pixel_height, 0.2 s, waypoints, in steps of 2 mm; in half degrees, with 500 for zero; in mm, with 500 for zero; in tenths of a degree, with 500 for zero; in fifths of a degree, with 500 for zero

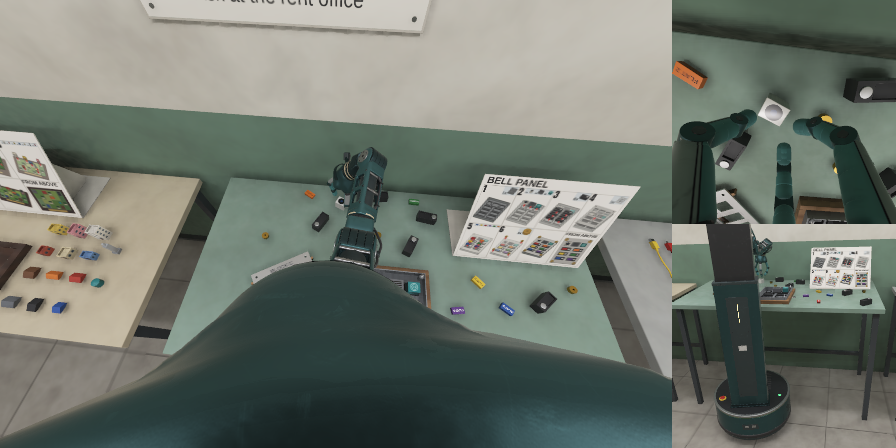R 37 740 499, 0 100 2, 87 1 -50, 42, tips 0 -45 153, 18 11 152, -18 11 152. Base. Head -7 62. Camera 1664, 0 88 47, 100 0 0

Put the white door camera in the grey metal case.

R345198458498500500501t500500500i500500500m500500500 B500500500
